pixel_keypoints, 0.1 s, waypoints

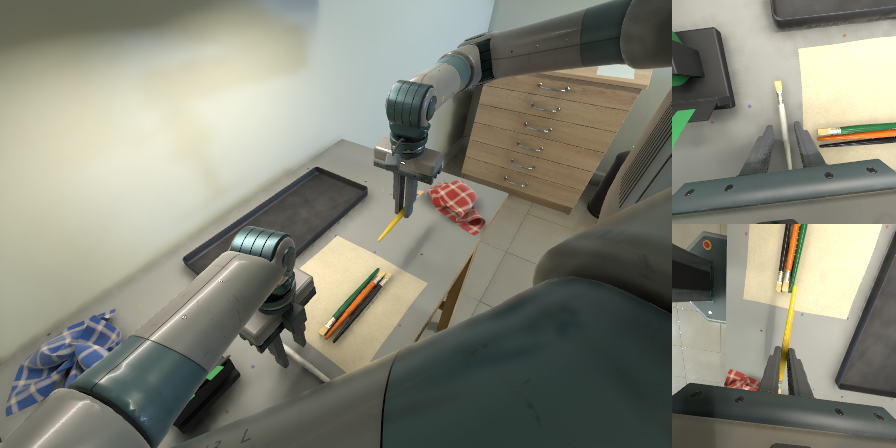R 157 -33 747, 11 67 73, -80 -37 46, 12. L -84 233 598, 5 74 67, 59 -57 58, 38. Base. Camera 1378, -5 -74 -67

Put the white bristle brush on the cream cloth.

R571418491572484493563477490 L445638515464672513445708514 B500500500
